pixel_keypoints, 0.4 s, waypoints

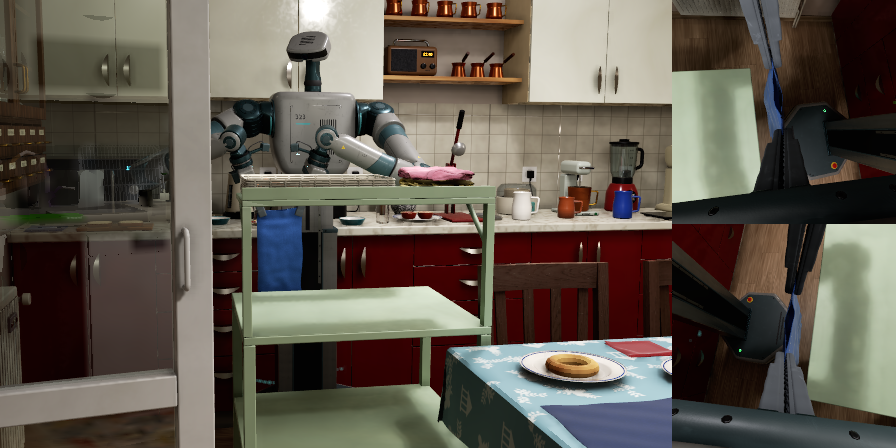R -237 -37 2410, 30 87 39, 20 34 -92, 2. L -119 -40 2435, -35 90 26, -19 -34 92, 2. Base. Camera 1301, 1 -99 -12

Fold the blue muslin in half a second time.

R413437490426486488427488492 L476435490463486488464487492 B500500500
